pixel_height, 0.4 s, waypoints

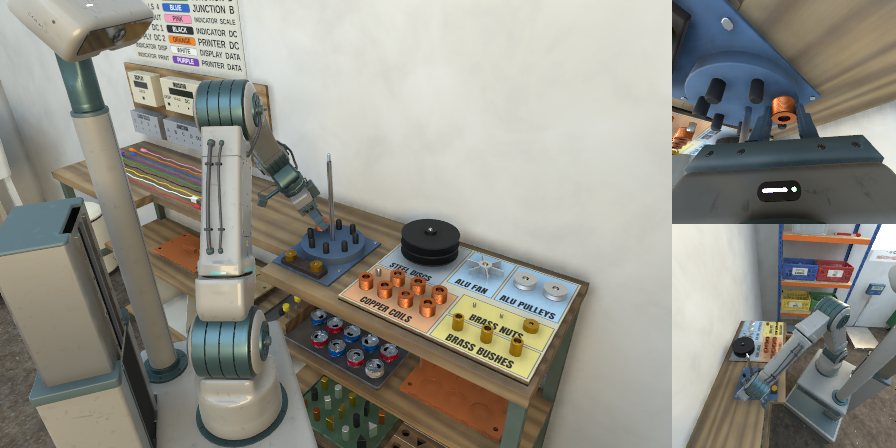R -62 612 1099, 49 86 12, -25 0 97, 33. Base. Camera 668, -2 49 87, 100 4 0

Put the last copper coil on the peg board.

R317208105500501500487 B500500500
